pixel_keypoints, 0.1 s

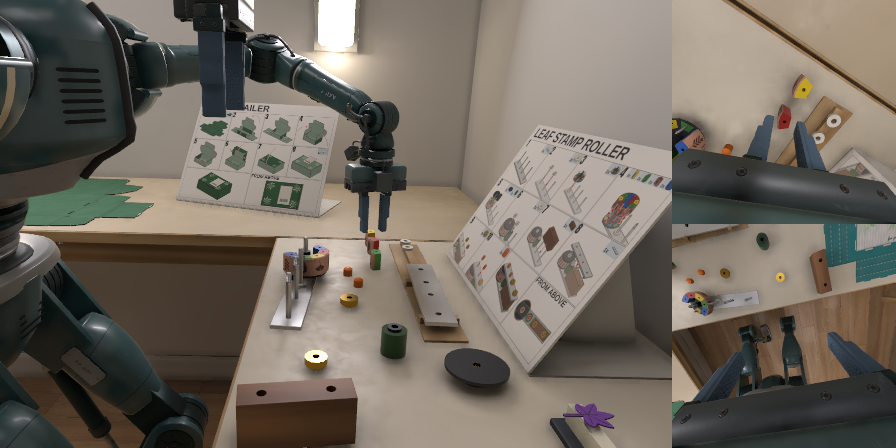R -114 -127 503, -3 96 28, 4 28 -96, 110. L 74 3 957, -2 96 28, 95 -6 30, 28. Base. Camera 328, 3 -96 -28

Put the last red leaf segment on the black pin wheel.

R386134500 L539424506 B500500500
